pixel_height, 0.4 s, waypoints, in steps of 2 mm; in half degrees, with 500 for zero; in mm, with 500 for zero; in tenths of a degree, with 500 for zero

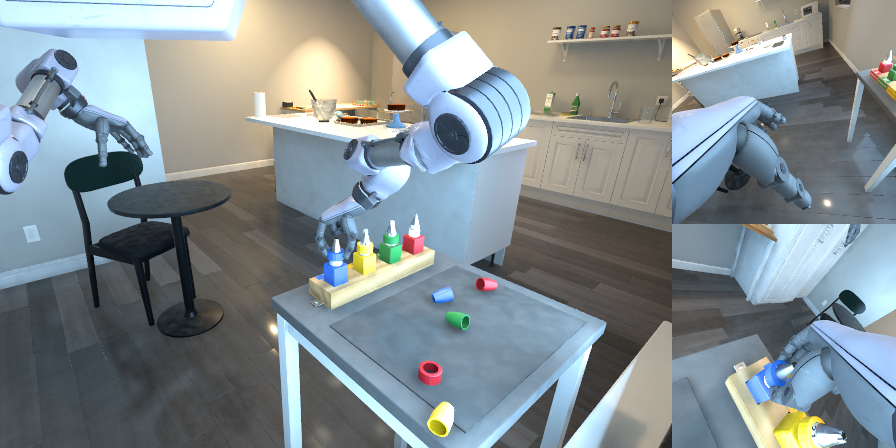R 3 381 799, -1 100 -2, -92 0 39, 31, tips 15 23 124, 23 70 125, 5 68 125, -12 43 56, -28 40 51. L -524 201 963, 29 95 -13, -49 4 -87, 96, tips 15 12 123, 26 -105 124, 5 -106 125, -16 -106 122, -40 -102 103. Base. Camera 1347, 0 37 93, 100 -1 0

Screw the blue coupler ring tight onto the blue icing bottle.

R336252482500556500485t502518496i499489497m500491497r500500500l500500500 L125156573 B500500500
